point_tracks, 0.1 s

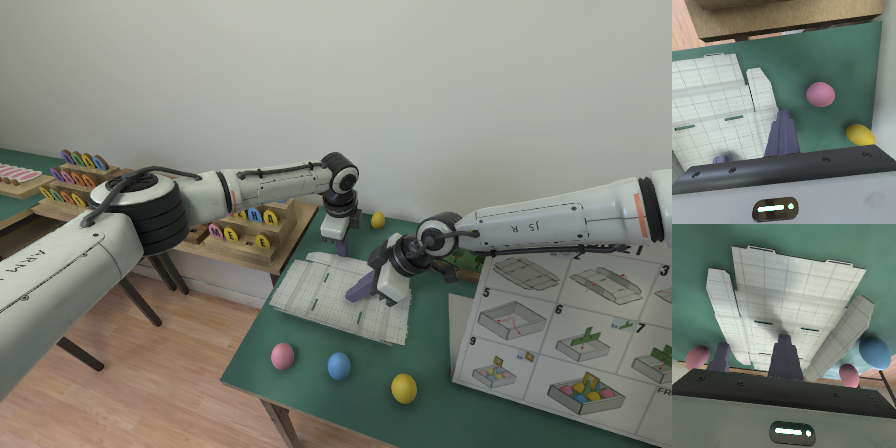R 37 157 569, -49 55 68, -31 62 -72, 0. L 18 72 675, 5 65 76, 31 -74 60, 0. Base. Camera 505, 0 -76 -64
0: (385.4, 271.1, 0.487)
1: (353.0, 290.3, 0.576)
2: (350.6, 297.6, 0.561)
10: (340.0, 220.7, 0.584)
11: (342.9, 247.5, 0.681)
12: (340.7, 253.6, 0.669)
base: (0.000, 0.000, 0.000)

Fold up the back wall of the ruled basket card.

0: (384.4, 276.9, 0.498)
1: (353.5, 295.5, 0.587)
2: (351.2, 302.9, 0.573)
10: (339.9, 220.3, 0.580)
11: (342.6, 248.0, 0.676)
12: (340.4, 254.1, 0.663)
